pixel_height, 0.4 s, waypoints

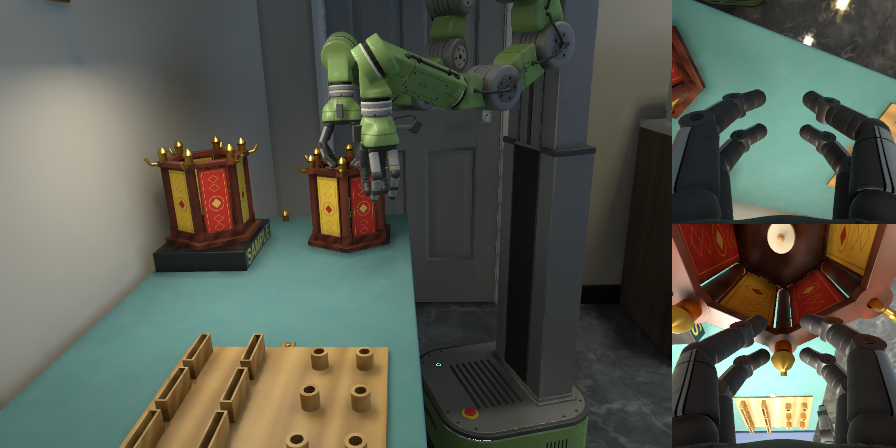R 4 241 1211, -2 99 -13, 99 1 -12, 29, tips 18 -23 147, 18 23 147, -18 23 147, -18 -22 146. L 72 262 999, 0 100 0, 20 0 -98, 32, tips 18 24 146, 18 -24 146, -18 -25 147, -18 24 147. Base. Camera 455, -2 31 95, 100 6 0

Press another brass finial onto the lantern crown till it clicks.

R343161214501500499487t500507500i500493500m500492500r500506500 L378189194i500499500m500500500r500500500 B500500500
